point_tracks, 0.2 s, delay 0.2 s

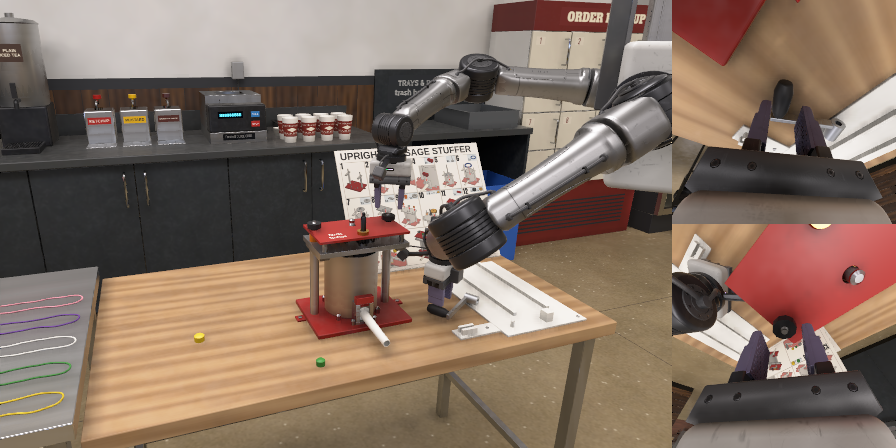R 128 -53 1238, -1 94 33, -98 -7 16, 42. L 256 176 1261, 1 91 42, 60 -34 72, 32. Base. Camera 631, 1 -95 -33
0: (390.6, 151.8, 1.198)
1: (401.2, 201.8, 1.233)
2: (375.2, 200.2, 1.243)
10: (442.8, 251.6, 1.211)
11: (443.7, 290.2, 1.280)
12: (434.2, 299.6, 1.242)
base: (0.000, 0.000, 0.000)

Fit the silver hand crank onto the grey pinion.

0: (390.5, 151.7, 1.198)
1: (401.1, 201.7, 1.233)
2: (375.2, 200.1, 1.243)
10: (442.0, 256.1, 1.215)
11: (442.9, 294.3, 1.284)
12: (433.5, 303.8, 1.247)
